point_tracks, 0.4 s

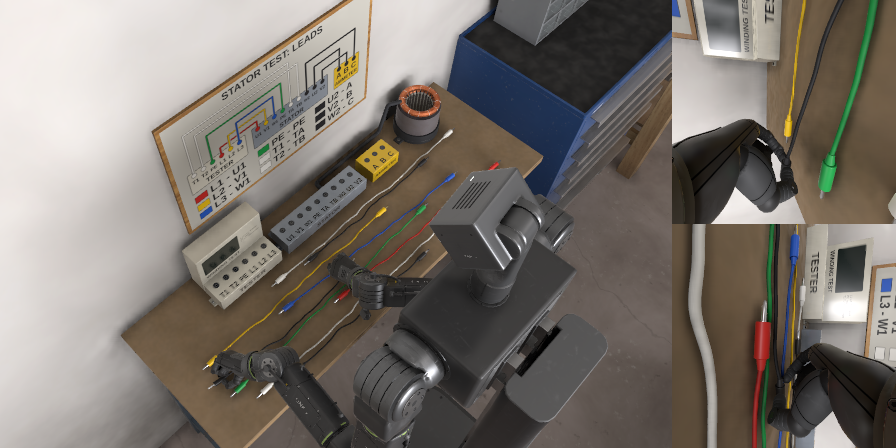R 29 113 1729, 21 -17 96, -95 -27 16, 8, tips 14 24 90, 15 54 92, 5 37 62, -8 34 55, -19 34 49. L -271 366 1543, -55 74 39, 61 68 -41, 2, tips 14 -29 91, 16 -48 92, 5 -38 52, -8 -35 47, -18 -35 43. Base. Camera 2383, 1 -53 -85
0: (336.4, 277.6, 1.614)
1: (351.3, 267.7, 1.727)
2: (340.9, 264.6, 1.731)
3: (0.014, 0.024, 0.090)
4: (0.015, 0.054, 0.092)
5: (0.005, 0.037, 0.062)
6: (-0.008, 0.034, 0.055)
7: (-0.019, 0.034, 0.049)
10: (244.3, 345.4, 1.496)
11: (221.4, 383.2, 1.539)
12: (216.4, 376.0, 1.548)
13: (0.014, -0.029, 0.091)
14: (0.016, -0.048, 0.092)
15: (0.005, -0.038, 0.052)
16: (-0.008, -0.035, 0.047)
17: (-0.018, -0.035, 0.043)
base: (0.000, 0.000, 0.000)

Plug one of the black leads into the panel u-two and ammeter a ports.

0: (336.6, 278.5, 1.617)
1: (351.4, 268.5, 1.730)
2: (341.0, 265.4, 1.734)
3: (0.014, 0.025, 0.090)
4: (0.015, 0.055, 0.092)
7: (-0.018, 0.033, 0.050)
10: (244.3, 345.4, 1.496)
11: (221.2, 382.9, 1.539)
12: (216.6, 376.3, 1.547)
13: (0.018, -0.052, 0.074)
14: (0.020, -0.028, 0.076)
17: (-0.018, -0.034, 0.043)
